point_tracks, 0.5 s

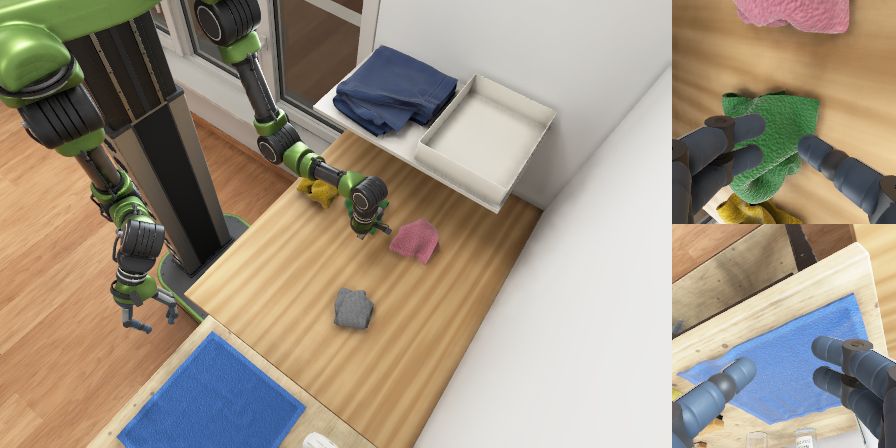R -423 233 1015, 20 77 61, 86 -44 27, 37, tips 0 -27 146, 12 27 146, -12 27 146. L 113 -5 1339, 27 6 96, -50 86 9, 21, tips 0 18 142, 12 -20 145, -12 -21 145. Base. Camera 1241, 5 -52 -85
0: (132.6, 286.8, 0.942)
1: (145.4, 326.9, 1.008)
2: (168.7, 315.0, 1.023)
3: (0.000, -0.027, 0.146)
4: (0.012, 0.027, 0.146)
5: (-0.012, 0.027, 0.146)
10: (363.1, 218.8, 1.224)
11: (367.7, 227.0, 1.341)
12: (374.3, 215.7, 1.337)
13: (0.000, 0.018, 0.142)
14: (0.012, -0.020, 0.145)
15: (-0.012, -0.021, 0.145)
base: (0.000, 0.000, 0.000)

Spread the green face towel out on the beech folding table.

0: (132.6, 286.9, 0.942)
1: (145.3, 327.0, 1.007)
2: (168.7, 315.1, 1.023)
3: (0.000, -0.028, 0.145)
10: (364.0, 215.5, 1.283)
11: (365.5, 227.9, 1.399)
12: (374.3, 213.7, 1.399)
13: (0.000, 0.026, 0.146)
14: (0.012, -0.025, 0.147)
15: (-0.012, -0.025, 0.146)
